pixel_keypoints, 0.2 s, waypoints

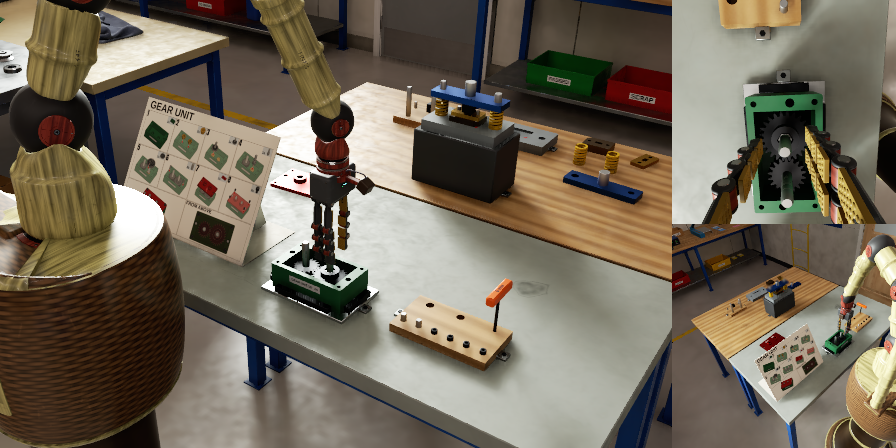R -5 46 1637, 1 86 51, -59 41 -70, 48. Base. Camera 981, 0 -87 -50

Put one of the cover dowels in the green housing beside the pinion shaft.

R512454481518526476506539487 B500500500
